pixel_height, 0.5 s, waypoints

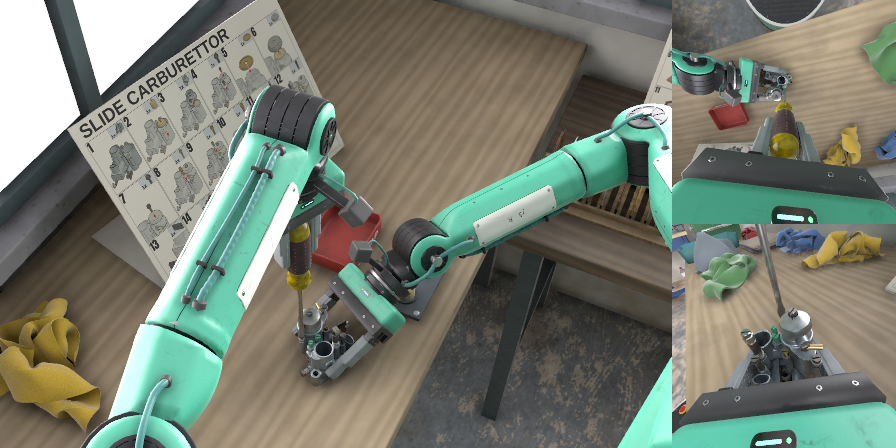R -33 1033 648, -72 46 -51, -58 1 82, 75. L -54 798 643, -3 100 3, -78 0 -62, 31. Base. Camera 1053, -1 76 65, 100 1 0

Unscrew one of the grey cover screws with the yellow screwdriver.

R317348020501500500490 L294248255500377499469 B500500500
